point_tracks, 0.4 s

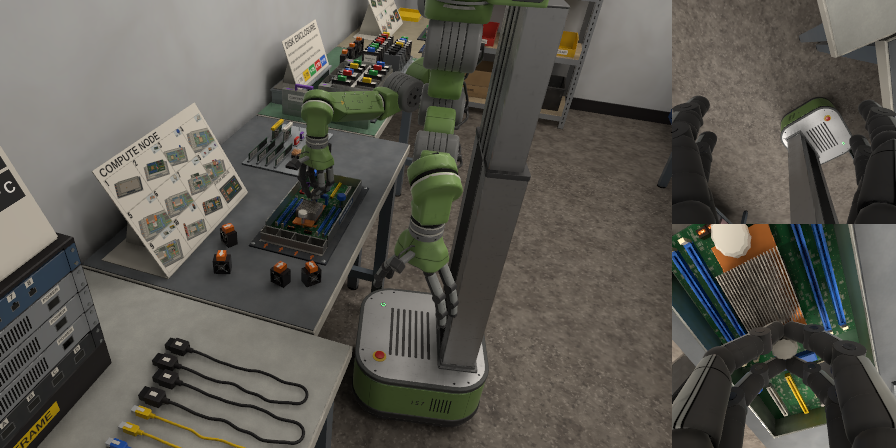R -57 -90 1490, -4 81 58, -76 -41 51, 0, tips 19 -6 147, 18 7 147, -18 8 147, -18 -6 147. L 148 136 1002, -4 81 58, -73 -42 53, 126, tips 18 74 147, 18 -74 147, -18 -74 147, -18 74 147. Base. Camera 863, 4 -81 -58
0: (315.7, 153.1, 1.420)
1: (317.5, 192.4, 1.485)
2: (312.2, 189.8, 1.495)
3: (0.019, -0.006, 0.147)
4: (0.018, 0.007, 0.147)
5: (-0.018, 0.008, 0.147)
6: (-0.018, -0.006, 0.147)
10: (422.2, 244.7, 0.932)
11: (383.1, 276.5, 1.041)
12: (445.9, 314.7, 0.963)
13: (0.018, 0.074, 0.147)
14: (0.018, -0.074, 0.147)
15: (-0.018, -0.074, 0.147)
16: (-0.018, 0.074, 0.147)
base: (0.000, 0.000, 0.000)

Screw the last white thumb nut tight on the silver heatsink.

0: (315.7, 153.2, 1.420)
1: (314.3, 193.1, 1.482)
2: (315.1, 189.3, 1.498)
3: (0.019, 0.031, 0.119)
4: (0.018, -0.040, 0.104)
5: (-0.018, -0.041, 0.105)
6: (-0.018, 0.043, 0.103)
10: (422.1, 244.8, 0.932)
11: (383.0, 276.5, 1.041)
12: (445.9, 314.8, 0.963)
